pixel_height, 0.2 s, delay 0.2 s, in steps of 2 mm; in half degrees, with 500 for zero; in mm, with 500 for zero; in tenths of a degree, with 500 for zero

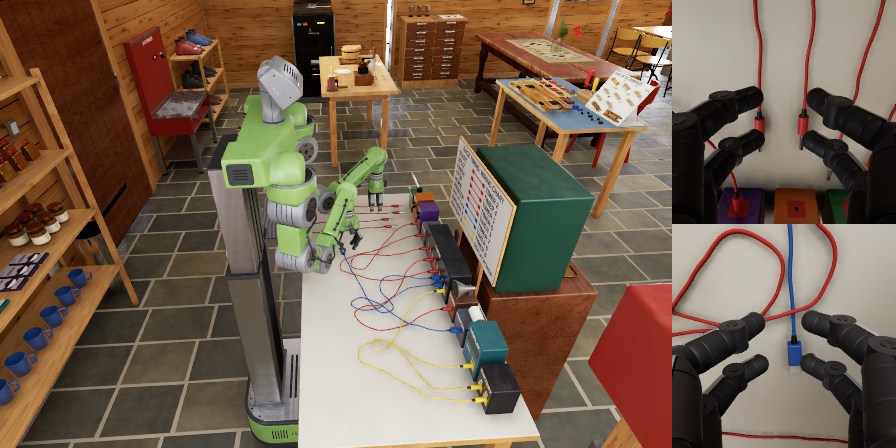R 23 1044 1330, 1 100 -3, -97 0 -25, 25, tips 18 -21 147, 18 21 146, -18 20 147, -18 -21 147. L 154 1015 1581, 0 100 0, -5 0 100, 30, tips 18 23 147, 18 -23 147, -18 -23 147, -18 23 147. Base. Camera 1918, -1 57 82, 100 3 0

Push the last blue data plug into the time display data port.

R345246426501497500499i500500500m500500500r500500500 L374205451t500500501i500500500m500500500r500500500 B500500500
